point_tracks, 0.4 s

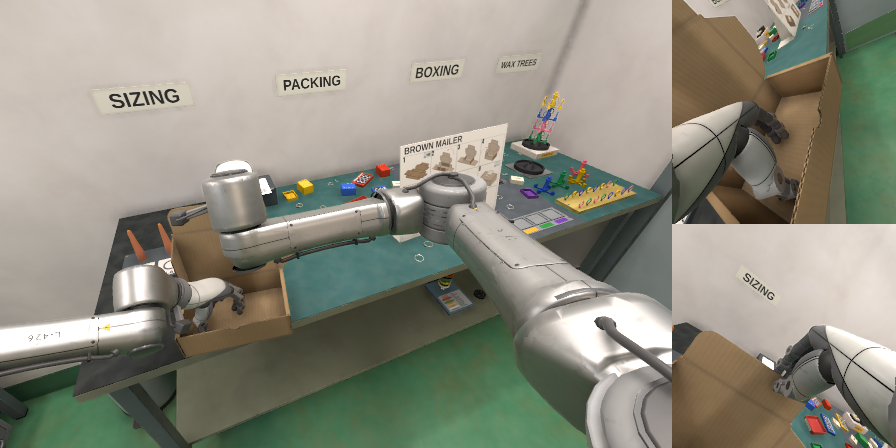R -214 -47 648, -15 41 90, -24 -90 37, 2, tips 17 41 135, 26 60 136, 6 59 136, -11 44 71. L -263 225 713, 0 79 62, -55 51 -66, 65, tips 12 -9 133, 26 -90 135, 7 -91 135, -11 -43 69. Base. Head -23 37. Camera 1447, 0 -80 -60
0: (224.5, 169.0, 0.540)
1: (235.3, 205.6, 0.644)
2: (234.1, 196.4, 0.652)
3: (0.017, 0.041, 0.135)
4: (0.026, 0.060, 0.136)
5: (0.006, 0.059, 0.136)
6: (-0.011, 0.044, 0.071)
10: (210.1, 285.1, 0.639)
11: (207.8, 332.7, 0.684)
12: (236.7, 306.3, 0.741)
13: (0.012, -0.009, 0.133)
14: (0.026, -0.090, 0.135)
15: (0.007, -0.091, 0.135)
16: (-0.011, -0.043, 0.069)
base: (0.000, 0.000, 0.000)
head: (-0.396, 0.645)

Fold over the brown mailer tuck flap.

0: (228.1, 205.6, 0.509)
1: (236.4, 222.4, 0.623)
2: (234.8, 212.6, 0.626)
3: (0.023, 0.082, 0.113)
4: (0.021, 0.038, 0.126)
5: (0.005, 0.040, 0.123)
6: (-0.011, 0.044, 0.066)
10: (210.3, 289.3, 0.645)
11: (208.5, 335.7, 0.692)
12: (236.2, 310.2, 0.746)
13: (0.012, -0.012, 0.134)
14: (0.026, -0.090, 0.136)
15: (0.007, -0.090, 0.135)
16: (-0.011, -0.044, 0.069)
